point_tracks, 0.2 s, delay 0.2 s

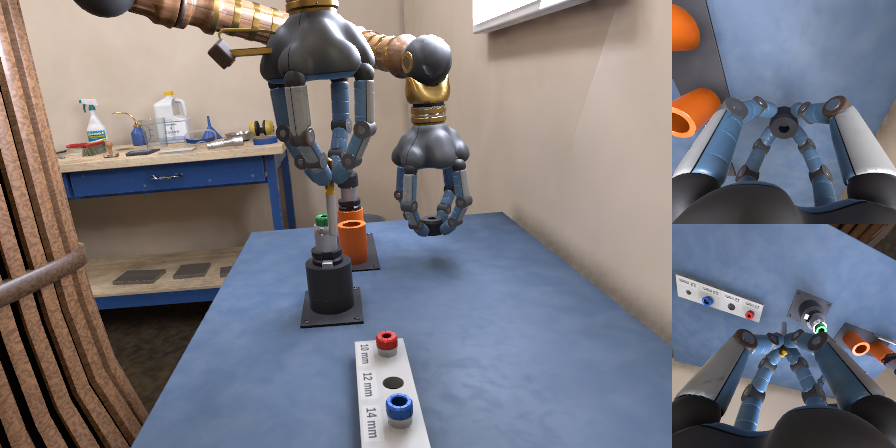R -10 -67 605, 9 96 28, 42 -29 86, 5, tips 0 -13 178, 11 0 178, 0 12 178, -14 0 178. L 175 -2 891, 8 96 28, 70 -26 67, 35, tips 0 27 178, 27 0 178, 0 -28 178, -28 0 178. Camera 330, -9 -96 -28
0: (317.0, 67.5, 0.572)
1: (322.1, 170.7, 0.594)
2: (331.1, 166.8, 0.616)
3: (0.000, -0.013, 0.178)
4: (0.011, 0.000, 0.178)
5: (0.000, 0.012, 0.178)
6: (-0.014, 0.000, 0.178)
10: (428.8, 156.8, 0.858)
11: (439.3, 218.3, 0.910)
12: (422.1, 226.1, 0.873)
13: (0.000, 0.027, 0.178)
14: (0.027, 0.000, 0.178)
15: (0.000, -0.028, 0.178)
16: (-0.028, 0.000, 0.178)

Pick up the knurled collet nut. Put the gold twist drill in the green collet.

0: (309.0, 55.3, 0.620)
1: (314.8, 150.9, 0.645)
2: (321.5, 148.5, 0.662)
3: (0.000, 0.005, 0.166)
4: (-0.017, 0.000, 0.158)
5: (0.000, -0.016, 0.158)
6: (0.014, 0.000, 0.159)
10: (428.8, 156.4, 0.858)
11: (437.1, 219.0, 0.905)
12: (424.5, 224.7, 0.878)
13: (0.000, 0.008, 0.168)
14: (-0.002, 0.000, 0.162)
15: (0.000, 0.000, 0.163)
16: (0.000, -0.001, 0.162)
